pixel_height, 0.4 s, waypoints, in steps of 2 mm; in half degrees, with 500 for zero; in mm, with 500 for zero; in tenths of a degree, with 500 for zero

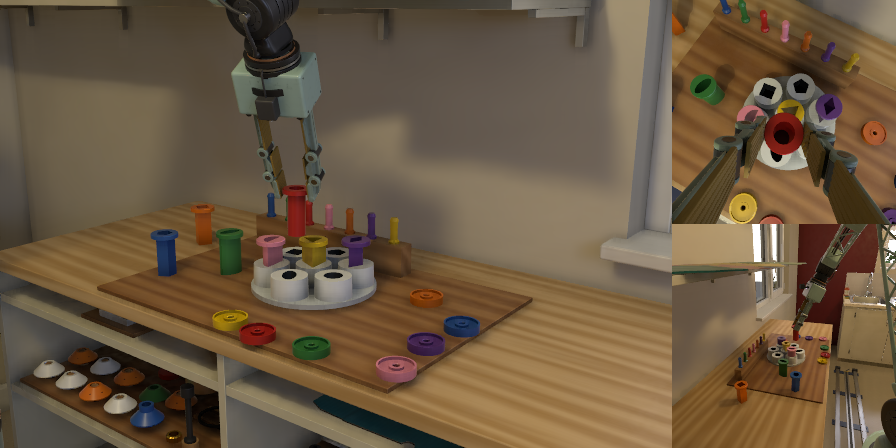R -72 319 1399, 11 91 40, 95 2 -32, 49. Base. Camera 1423, 0 27 96, 100 0 0

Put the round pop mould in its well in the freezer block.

R329211529500501497491 B500500500
